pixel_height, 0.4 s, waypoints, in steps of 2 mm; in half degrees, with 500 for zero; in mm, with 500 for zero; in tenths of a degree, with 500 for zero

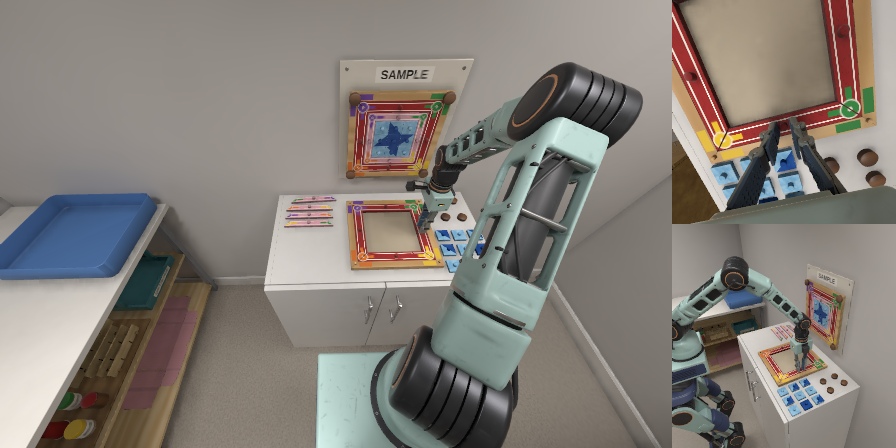R 306 669 544, 0 100 0, -3 0 100, 21. Base. Camera 1509, 0 77 64, 100 0 0

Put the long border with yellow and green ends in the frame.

R423222427500500500501
